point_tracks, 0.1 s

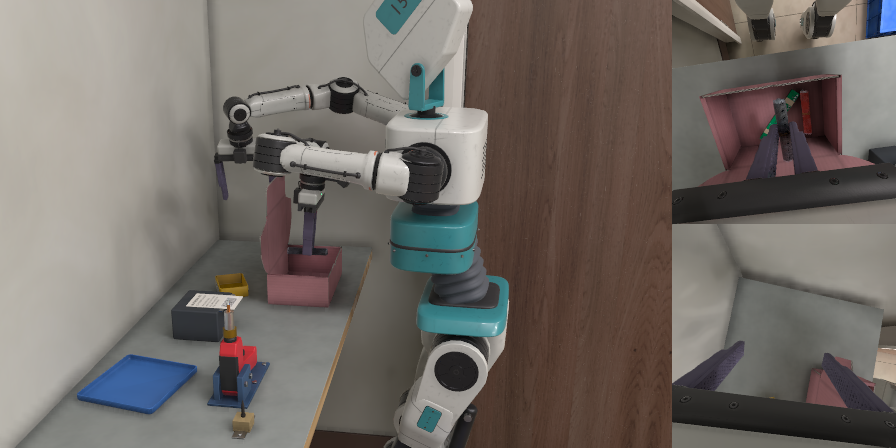R -246 -85 2108, 7 84 54, 99 -1 -12, 128. L -72 65 1939, -7 95 30, -15 28 -95, 19. Base. Camera 757, 0 -95 -30
0: (242.7, 155.7, 2.043)
1: (223.1, 193.6, 2.117)
2: (274.1, 192.9, 2.099)
10: (310.3, 203.7, 1.904)
11: (306.0, 250.1, 1.921)
12: (308.7, 245.4, 1.958)
base: (0.000, 0.000, 0.000)

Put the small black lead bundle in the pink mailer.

0: (242.8, 155.7, 2.043)
1: (223.1, 193.5, 2.117)
2: (274.1, 192.9, 2.099)
10: (311.7, 200.7, 1.955)
11: (307.5, 245.4, 1.977)
12: (309.7, 241.5, 2.008)
